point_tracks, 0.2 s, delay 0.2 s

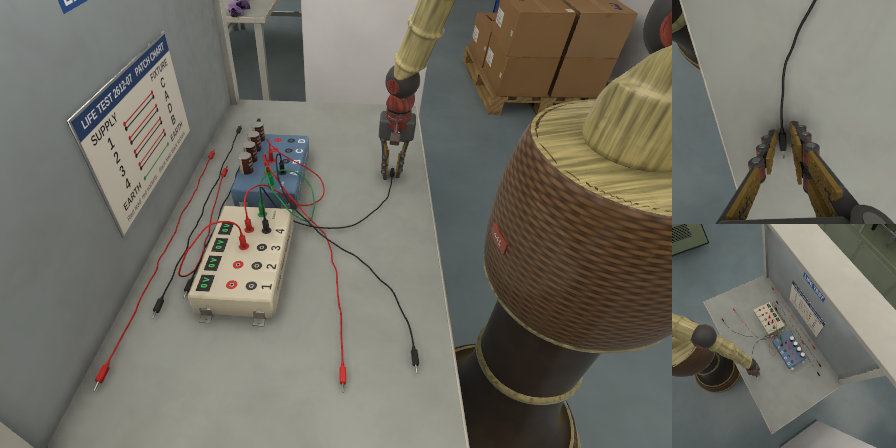R 160 -154 1210, 0 68 73, -99 -10 10, 22. Base. Camera 730, 0 -73 -68
0: (395.0, 134.6, 1.122)
1: (398.1, 170.1, 1.208)
2: (383.5, 168.8, 1.212)
base: (0.000, 0.000, 0.000)

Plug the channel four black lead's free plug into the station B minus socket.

0: (394.9, 135.8, 1.123)
1: (394.6, 170.6, 1.211)
2: (387.6, 170.0, 1.213)
